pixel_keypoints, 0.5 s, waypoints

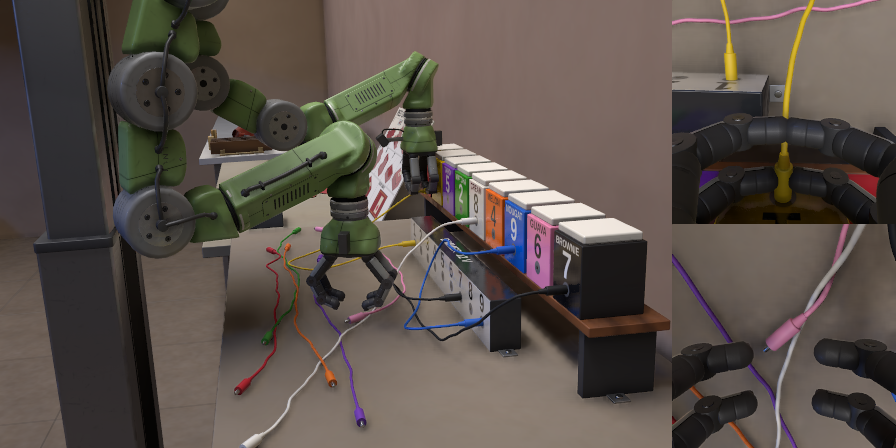R 28 133 1168, 5 97 25, 97 2 -24, 35, tips 18 -25 131, 18 26 131, -18 26 131, -18 -26 131. L 179 -63 1549, 5 97 24, -12 -24 96, 0, tips 18 6 129, 18 -4 130, -18 -10 131, -18 11 131. Base. Camera 447, -5 -97 -24

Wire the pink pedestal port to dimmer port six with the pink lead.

R513541505504646502531648505t500506500i500495500m500495500r500505500 L580371500581453500583455500t500482485i500528475m500529475r500471476 B500500500
